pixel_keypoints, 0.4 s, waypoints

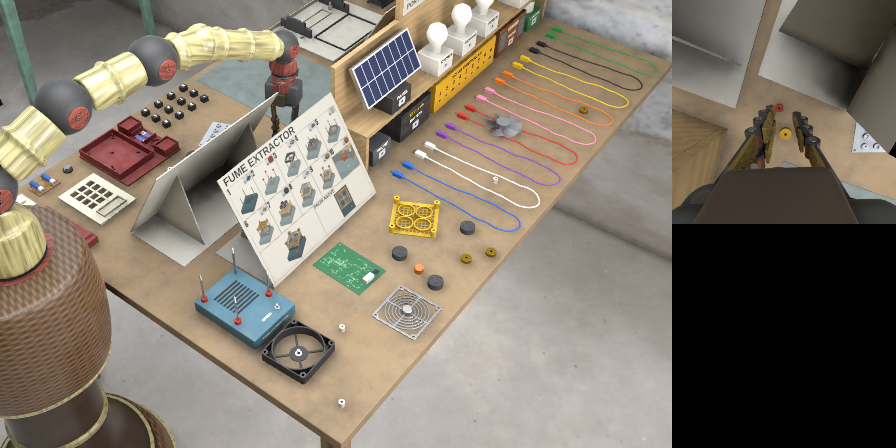R -141 -233 2310, -2 78 63, -97 -17 17, 28. Base. Camera 2323, 0 -71 -70

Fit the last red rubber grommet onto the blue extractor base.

R449322501458381501442377501
